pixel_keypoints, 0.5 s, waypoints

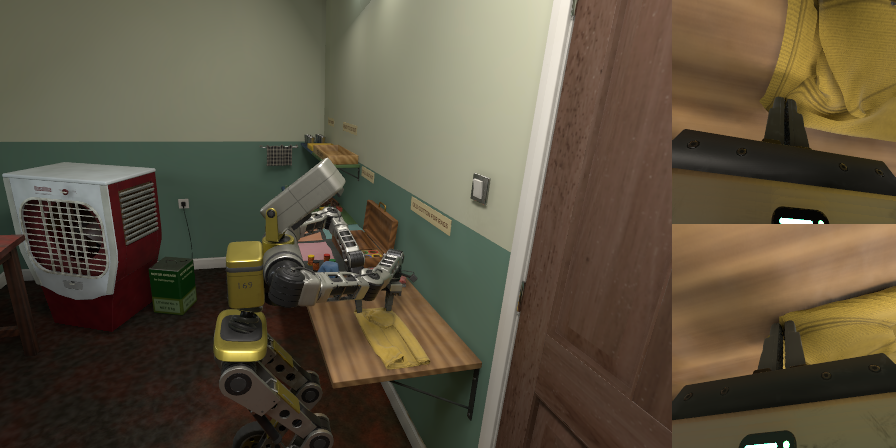R 206 330 1613, -9 97 24, 22 26 -94, 5. L 90 332 1594, 8 96 27, 21 25 -94, 3. Base. Camera 1570, 3 -95 -31

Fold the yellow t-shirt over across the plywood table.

R555584500551625496552628503 L520585500523630496521624503 B500500500
